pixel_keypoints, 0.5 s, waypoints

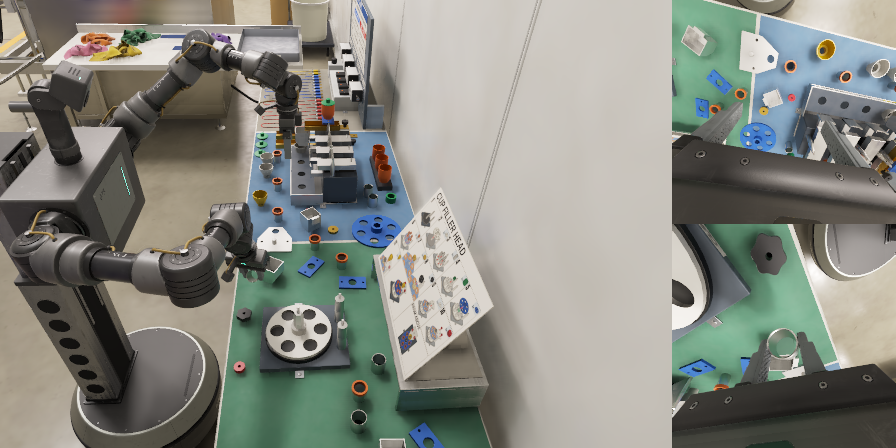R -243 149 1328, 3 57 82, -98 -15 14, 37. L -155 -256 1471, -3 77 64, -5 -64 77, 110. Base. Camera 1869, 3 -77 -64

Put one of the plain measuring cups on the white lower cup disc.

R426547480436604441430607430 L450331501452367501451397501 B500500499
